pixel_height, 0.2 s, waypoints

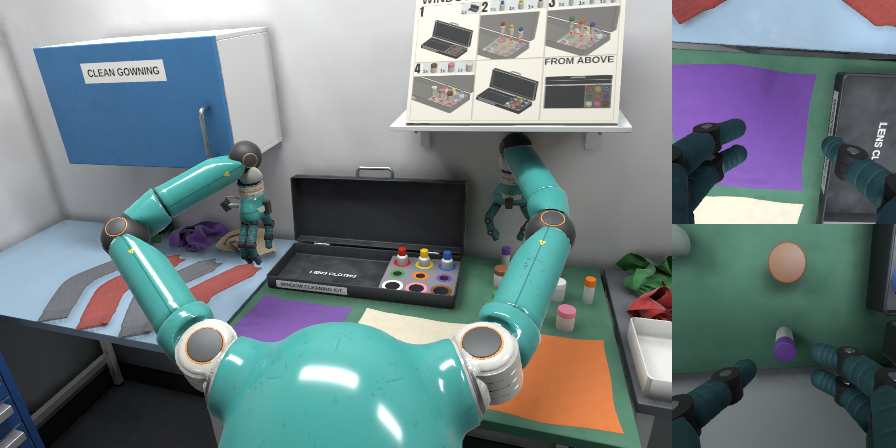R 405 591 1149, -1 100 0, -94 -1 34, 42, tips 0 -30 146, 12 29 147, -12 29 146. L -224 530 1037, 0 100 0, 33 0 94, 59, tips 0 39 145, 12 -38 147, -12 -37 146. Base. Camera 698, -3 42 91, 100 8 0

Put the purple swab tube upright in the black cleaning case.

R507235102500499499501t500501500i500500500m500499500 L260250168500500499499t500500500i500501500m500500500 B500500500
